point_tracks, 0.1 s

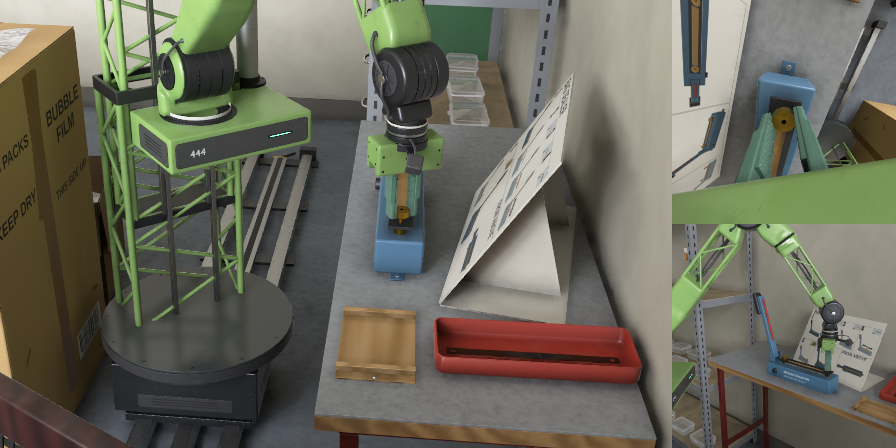R 106 -13 1469, -2 88 47, -94 14 -31, 25. Base. Camera 757, 2 -89 -46
0: (404.5, 147.0, 1.413)
1: (412.5, 213.0, 1.476)
2: (387.4, 216.8, 1.462)
base: (0.000, 0.000, 0.000)

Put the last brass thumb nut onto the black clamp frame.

0: (404.2, 148.1, 1.414)
1: (409.6, 214.4, 1.476)
2: (389.8, 217.4, 1.465)
